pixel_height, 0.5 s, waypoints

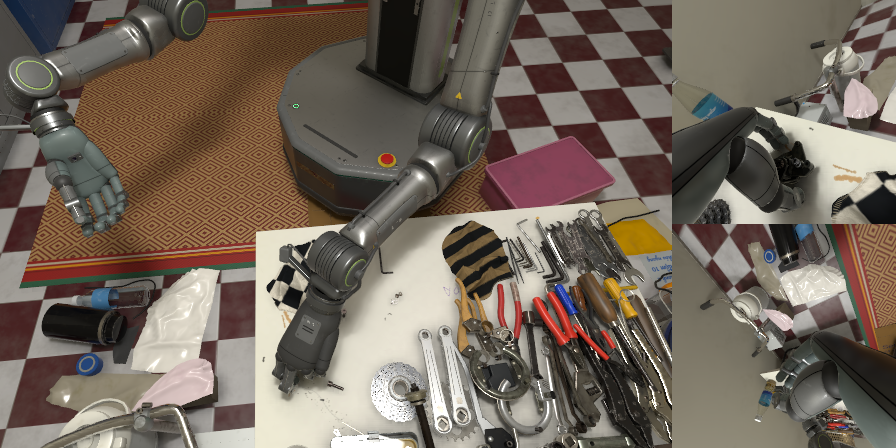R -417 581 365, 49 -1 -87, 3 100 1, 16, tips 18 39 148, 25 73 149, 5 73 149, -15 74 144, -33 76 130. L -74 812 208, 0 100 0, 48 0 88, 72, tips 18 -11 148, 28 -101 149, 7 -101 149, -12 -48 78, -25 -46 71. Camera 830, -1 85 52, 100 1 0

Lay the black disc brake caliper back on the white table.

R085221248500500500499t500500500i500500500m500500500r500500500l500499500 L301351038500500500499t500500500i500500500m501501501r500500500l500500500
